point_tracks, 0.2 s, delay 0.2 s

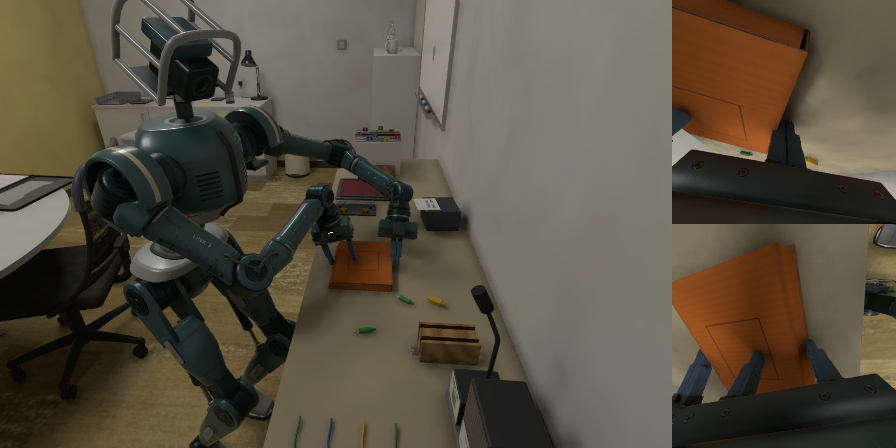R 19 99 1145, 30 83 48, -95 21 22, 58. L 172 112 1139, -9 99 -12, 100 8 -5, 0. Base. Camera 1435, -2 -88 -47
0: (328.9, 223.1, 1.088)
1: (354.2, 254.4, 1.137)
2: (328.7, 259.5, 1.154)
10: (397.1, 220.8, 1.154)
11: (397.8, 261.8, 1.139)
12: (390.8, 261.2, 1.140)
base: (0.000, 0.000, 0.000)

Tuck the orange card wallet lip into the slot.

0: (334.0, 224.6, 1.088)
1: (357.7, 256.4, 1.138)
2: (332.9, 260.7, 1.155)
10: (395.0, 221.2, 1.154)
11: (396.0, 262.4, 1.139)
12: (386.8, 261.5, 1.140)
